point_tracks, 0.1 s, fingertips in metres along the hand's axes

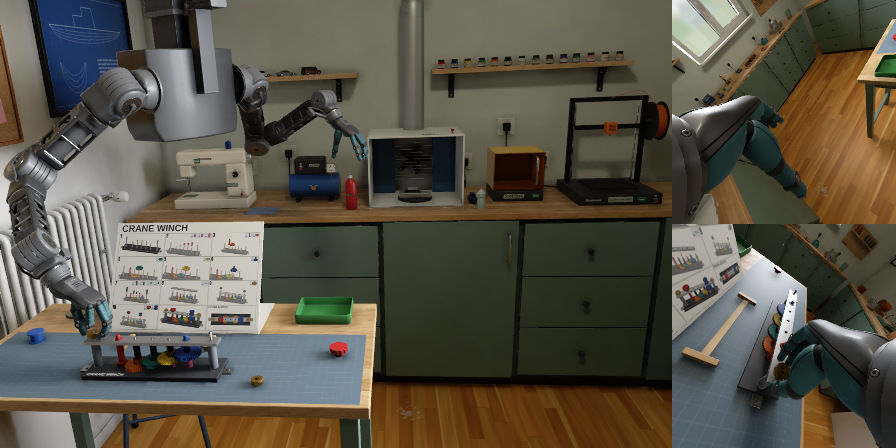R -561 247 1251, 3 96 27, 96 4 -26, 33, tips 15 22 124, 24 70 125, 6 71 126, -10 40 62. L 40 -242 1935, 4 96 28, -81 -13 57, 96, tips 15 12 123, 21 -106 124, 4 -106 125, -13 -107 122. Base. Camera 660, -5 -96 -28
0: (83.9, 281.8, 1.218)
1: (82.4, 329.0, 1.258)
2: (101.9, 331.2, 1.244)
3 thumb: (0.015, 0.022, 0.124)
4 index: (0.024, 0.070, 0.125)
5 middle: (0.006, 0.071, 0.126)
6 ring: (-0.010, 0.040, 0.062)
10: (344.9, 121.2, 1.902)
11: (333.1, 154.3, 1.968)
12: (359.8, 156.1, 1.902)
13 thumb: (0.015, 0.012, 0.123)
14 index: (0.021, -0.106, 0.124)
15 middle: (0.004, -0.106, 0.125)
16 ring: (-0.013, -0.107, 0.122)
base: (0.000, 0.000, 0.000)

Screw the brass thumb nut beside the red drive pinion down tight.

0: (83.3, 281.6, 1.216)
1: (79.7, 331.6, 1.244)
2: (104.2, 328.5, 1.254)
5 middle: (0.006, 0.072, 0.126)
6 ring: (-0.010, 0.040, 0.065)
